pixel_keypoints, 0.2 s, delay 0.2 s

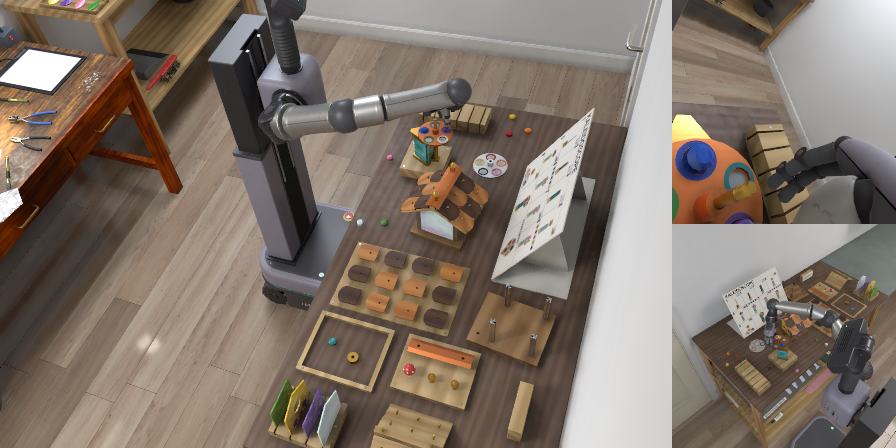R 310 -298 1960, 13 63 77, -14 -75 64, 28, tips 13 19 105, 20 59 106, 5 59 106, -8 34 55. Base. Camera 1527, -13 -63 -77

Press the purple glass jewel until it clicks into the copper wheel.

R608299506610358504605338507t500500500i500500500m500500500r500500500 B500500500
